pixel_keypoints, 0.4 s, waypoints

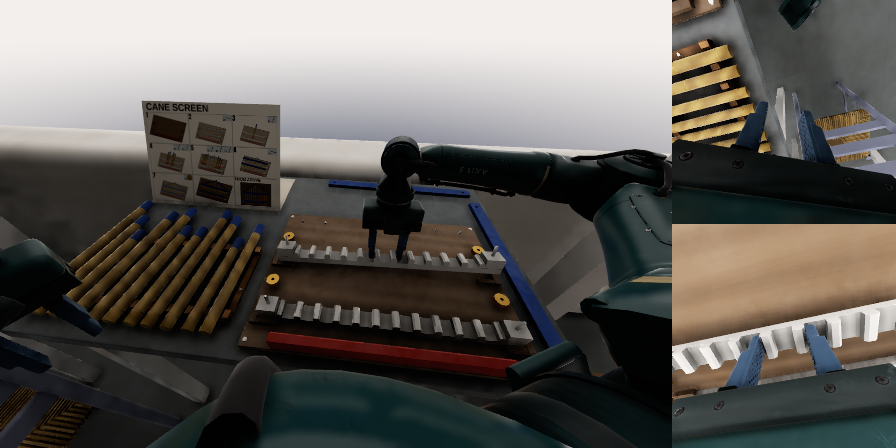R 108 63 492, -1 85 53, 99 7 -9, 48. L -323 141 266, 0 75 66, -57 55 -62, 38. Base. Head -18 42. Camera 424, 0 -74 -67

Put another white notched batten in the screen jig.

R554472519532541517559545520 L126590499195710499259645498 B500500500
